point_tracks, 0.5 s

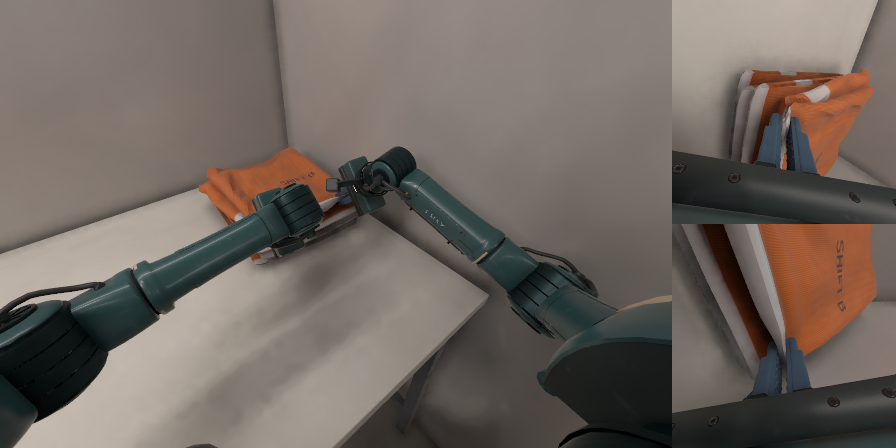R 15 -62 706, -41 16 90, -40 -92 -2, 7. L -141 13 608, -42 16 90, -38 -92 -1, 8. Base. Head -23 39. Camera 1277, 0 -78 -63
0: (366.9, 182.3, 0.598)
1: (343.6, 201.9, 0.706)
2: (339.0, 191.5, 0.706)
10: (280.7, 219.7, 0.500)
11: (263.3, 223.3, 0.608)
12: (268.5, 235.8, 0.608)
base: (0.000, 0.000, 0.000)
head: (-0.400, 0.680)

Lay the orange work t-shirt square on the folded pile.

0: (366.4, 182.7, 0.600)
1: (343.3, 202.5, 0.708)
2: (339.0, 192.9, 0.708)
10: (280.3, 219.9, 0.503)
11: (263.5, 225.1, 0.610)
12: (268.1, 236.0, 0.610)
